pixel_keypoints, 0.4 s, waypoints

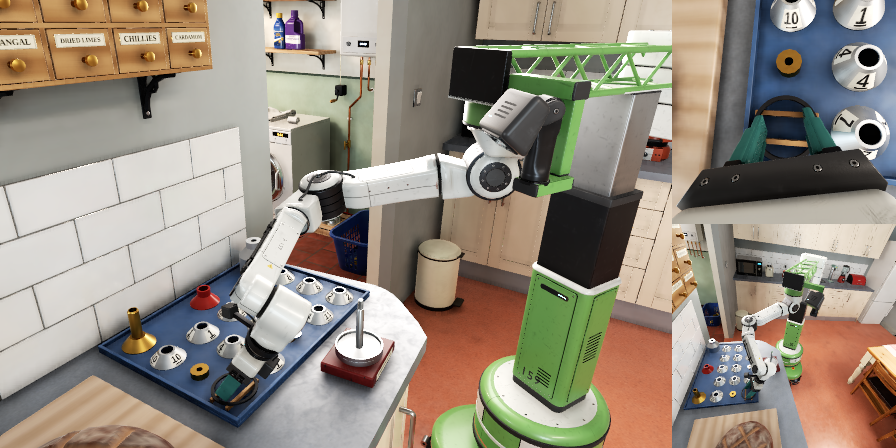R -204 311 928, -52 70 49, 32 -38 87, 52. Base. Camera 689, 1 -92 -40

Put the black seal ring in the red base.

R424683500386755494406714505 B500500500
